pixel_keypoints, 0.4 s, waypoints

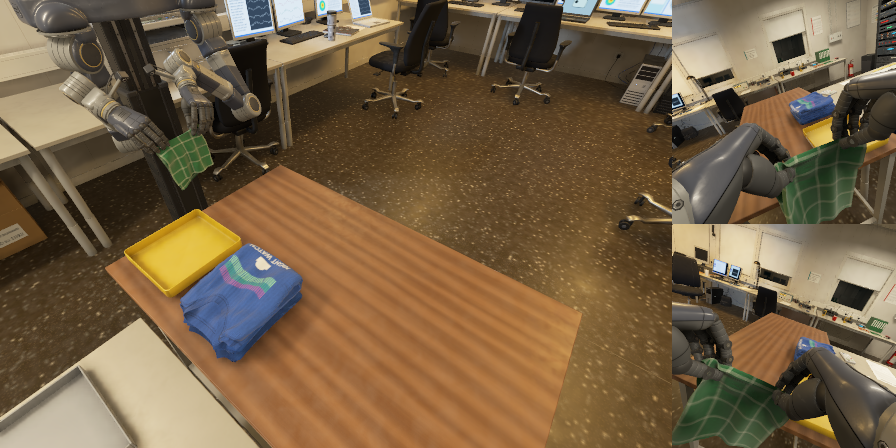R -512 -238 973, 43 55 71, 76 21 -62, 0, tips 19 41 123, 20 56 125, 4 54 125, -13 50 121, -28 52 109. L -448 -294 1039, -6 96 27, -75 -22 62, 0, tips 18 -40 123, 22 -55 126, 4 -54 125, -13 -49 122, -28 -51 109. Base. Camera 1514, 1 -73 -68

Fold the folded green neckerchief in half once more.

R294336494328384495331384495t498513495i500490496m500498498r500501500l500500500 L359304496360363500364364494t500486494i499510496m500503498r500500500l500500500 B502500500
